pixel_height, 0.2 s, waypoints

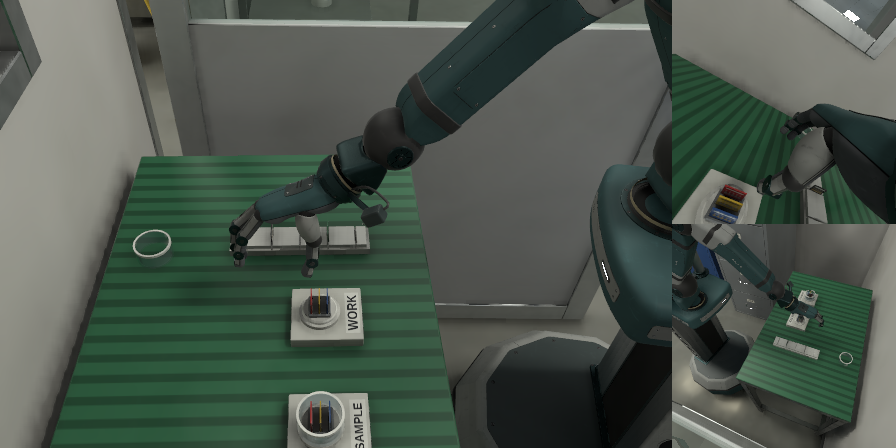R -78 623 544, -20 96 -21, -98 -18 11, 76, tips 15 2 124, 24 93 125, 6 93 125. Base. Camera 713, 1 71 70, 100 -1 0

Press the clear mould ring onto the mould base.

R213239090513496491498t500500500i500498500m500499500
